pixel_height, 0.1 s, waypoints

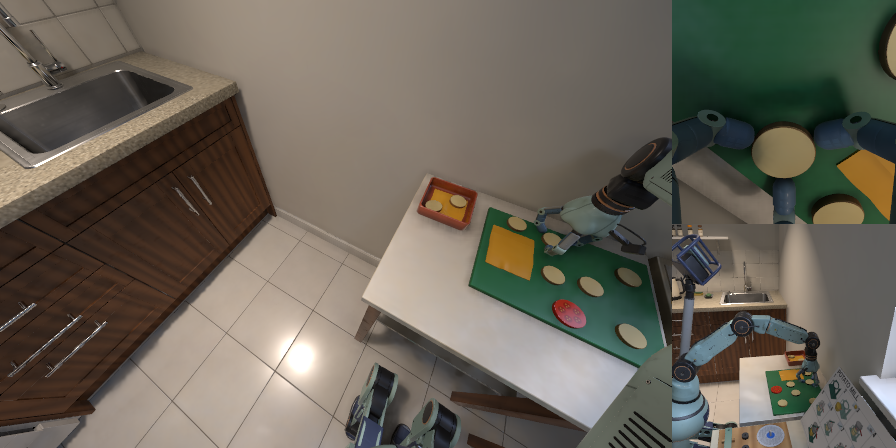R 557 503 295, 1 100 0, -98 1 21, 48, tips 0 -32 133, 28 16 132, -27 16 133. Base. Camera 514, 0 82 57, 100 0 0

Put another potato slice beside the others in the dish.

R549241010500500499491t500504499i495497498m504497498 B500500500
